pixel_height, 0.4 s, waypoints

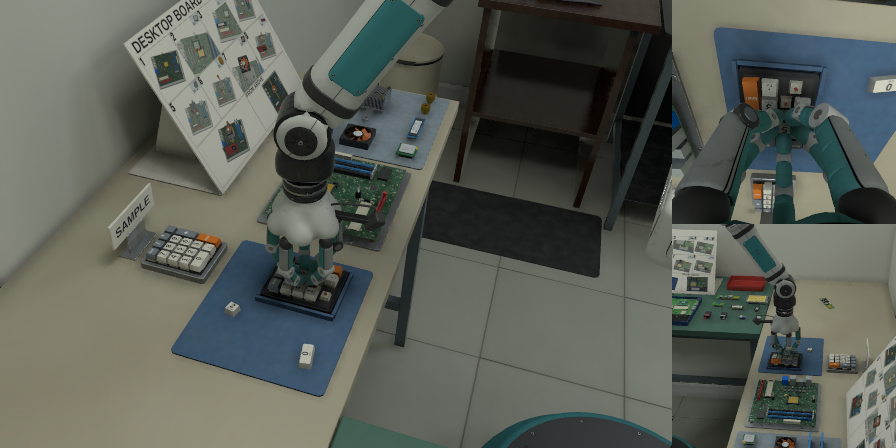R -23 701 725, 0 100 0, -93 0 -38, 14, tips 0 -14 147, 14 -4 145, 9 13 147, -10 13 146, -13 -5 147. Camera 749, 2 64 77, 100 -3 0

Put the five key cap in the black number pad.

R305271045500500500486t500501500i499501500m498499499r502498498l502501499
